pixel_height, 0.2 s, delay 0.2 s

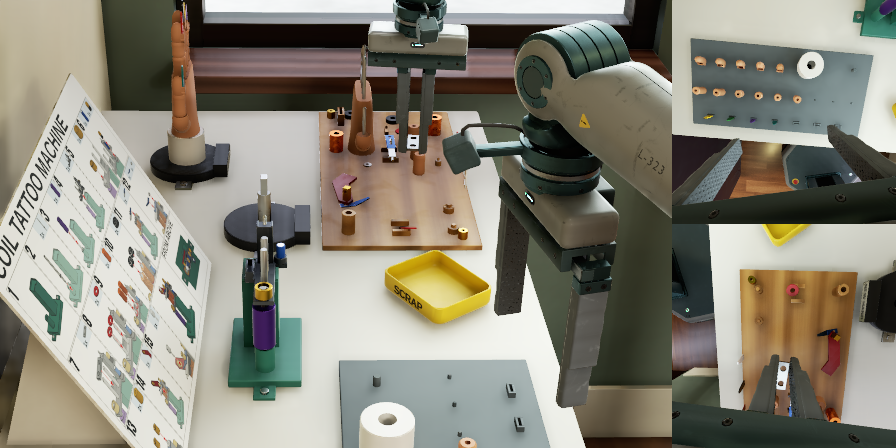R 115 681 1397, 0 100 0, -100 0 10, 16. L 187 590 805, 0 100 0, -26 0 97, 128. Base. Camera 767, 1 50 86, 100 -1 0

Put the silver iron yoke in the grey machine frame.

R390161110500496500496 L538343178500500500500 B500500500
